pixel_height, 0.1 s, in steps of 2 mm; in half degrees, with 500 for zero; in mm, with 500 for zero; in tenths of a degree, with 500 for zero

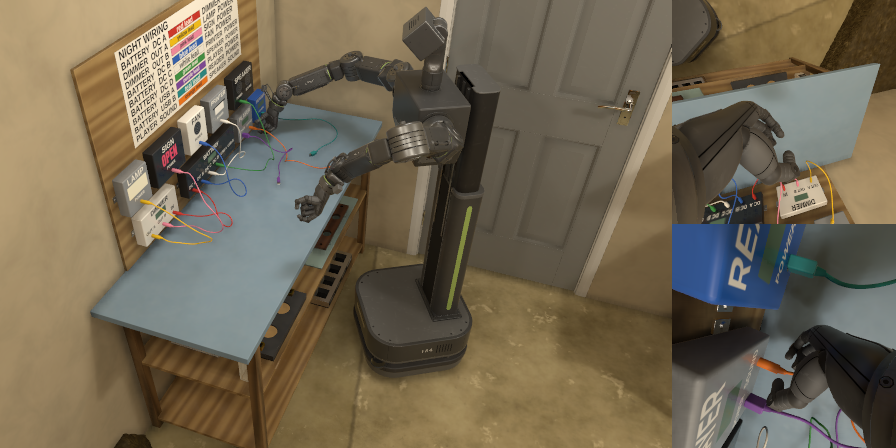R -291 1283 2141, -70 41 -59, 15 88 44, 19, tips 14 17 91, 14 61 92, 5 37 63, -9 34 57, -18 33 50. L -91 1128 1411, -95 19 -27, -18 -98 -5, 12, tips 14 -22 91, 14 -57 91, 5 -36 62, -8 -34 56, -18 -33 50. Base. Camera 2120, 2 64 77, 100 -3 0

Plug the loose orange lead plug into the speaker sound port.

R261127421500500500498t500502500i500497500m500500500r501500498l500500500 L294211496500500500499t500499500i500500500m500500500r500500500l500500500 B500500500
